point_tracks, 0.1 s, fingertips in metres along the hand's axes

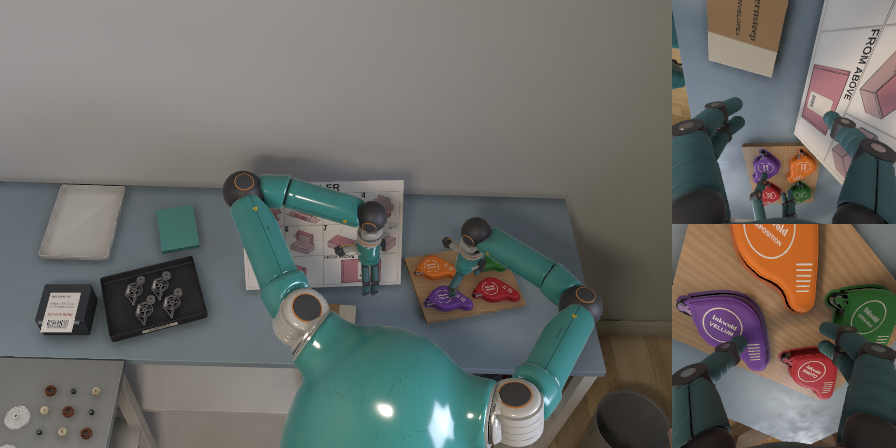R 342 153 1933, 2 57 82, 63 -64 43, 80, tips 0 -50 144, 12 47 147, -12 47 147. L 75 126 1843, -3 61 79, -15 -78 60, 90, tips 0 54 145, 12 -53 147, -12 -53 147. Base. Camera 1652, 3 -62 -79
0: (468.6, 256.1, 1.834)
1: (452.0, 292.6, 1.911)
2: (472.8, 267.5, 1.954)
3 thumb: (0.000, -0.050, 0.144)
4 index: (0.012, 0.047, 0.147)
5 middle: (-0.012, 0.047, 0.147)
10: (367.3, 244.8, 1.748)
11: (360.4, 255.0, 1.876)
12: (368.0, 290.4, 1.810)
13 thumb: (0.000, 0.054, 0.145)
14 index: (0.012, -0.053, 0.147)
15 middle: (-0.012, -0.053, 0.147)
base: (0.000, 0.000, 0.000)

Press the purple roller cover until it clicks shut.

0: (466.2, 261.3, 1.848)
1: (451.6, 296.0, 1.930)
2: (471.9, 271.4, 1.967)
3 thumb: (0.000, -0.046, 0.147)
5 middle: (-0.012, 0.047, 0.146)
10: (367.5, 244.1, 1.749)
11: (360.6, 254.4, 1.877)
12: (368.2, 289.7, 1.811)
13 thumb: (0.000, 0.054, 0.146)
